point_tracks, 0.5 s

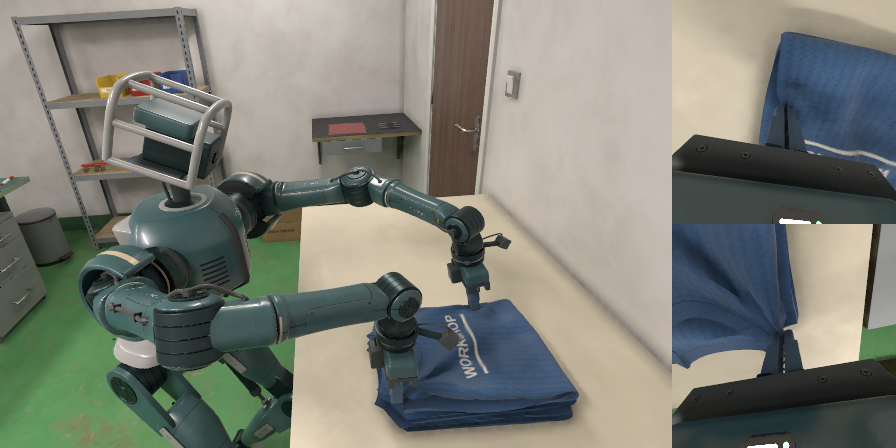R 106 300 727, 6 90 44, 5 43 -90, 4. L 314 181 938, 24 87 44, 4 45 -89, 2. Base. Camera 1467, -6 -90 -44
0: (395.4, 339.7, 0.675)
1: (393.9, 386.8, 0.738)
2: (396.4, 397.7, 0.717)
10: (467.8, 258.7, 0.885)
11: (474.3, 305.3, 0.928)
12: (471.1, 299.2, 0.948)
base: (0.000, 0.000, 0.000)

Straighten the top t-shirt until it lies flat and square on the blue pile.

0: (394.9, 341.0, 0.675)
1: (392.7, 384.7, 0.745)
2: (396.7, 402.4, 0.710)
10: (466.7, 258.3, 0.887)
11: (474.4, 306.8, 0.924)
12: (468.9, 296.7, 0.957)
